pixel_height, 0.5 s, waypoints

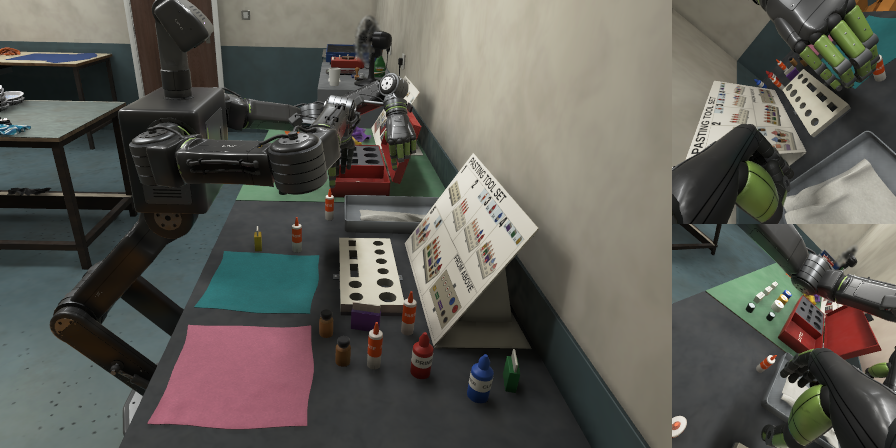R 0 432 1163, 1 100 2, 0 -2 100, 66, tips 15 6 124, 21 87 126, 4 87 125, -13 87 121, -28 90 109. L 175 432 1257, 11 99 -1, 0 1 100, 0, tips 21 -44 80, 17 -47 124, 6 -44 74, -10 -40 66, -22 -39 60. Base. Camera 620, 1 44 90, 100 -2 0

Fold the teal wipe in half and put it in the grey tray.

R332175188500500500499t500500500i500500500m500500500r500500500l500499500 L394165189500500500576t495550544i502447501m498446551r497457557l497476547 B500500500
